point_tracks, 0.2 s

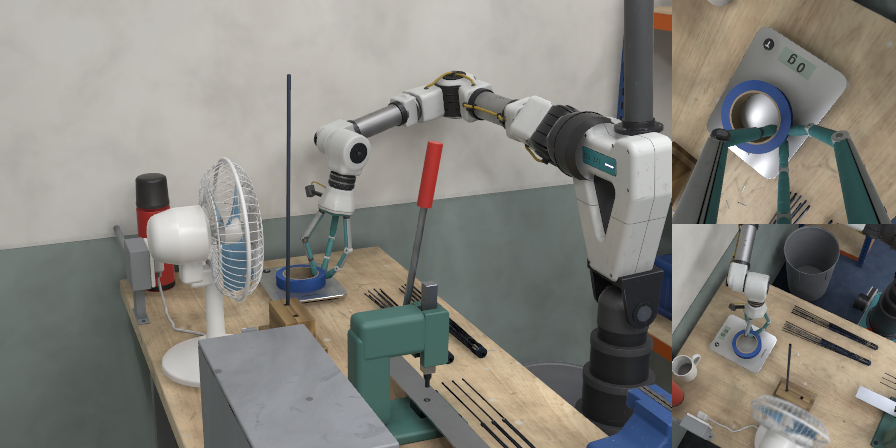R -31 110 2175, -21 95 24, 90 9 42, 15, tips 0 -16 199, 11 7 199, -12 6 199. Base. Camera 816, -1 -95 -31
0: (332.1, 221.2, 2.146)
1: (314.3, 270.6, 2.167)
2: (328.3, 271.7, 2.182)
3: (0.000, -0.016, 0.199)
4: (0.011, 0.007, 0.199)
5: (-0.012, 0.006, 0.199)
base: (0.000, 0.000, 0.000)

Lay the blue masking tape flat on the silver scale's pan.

0: (332.2, 222.4, 2.147)
1: (317.3, 272.0, 2.171)
2: (325.3, 272.6, 2.180)
3: (0.000, -0.002, 0.195)
4: (0.004, -0.005, 0.195)
5: (-0.008, -0.003, 0.196)
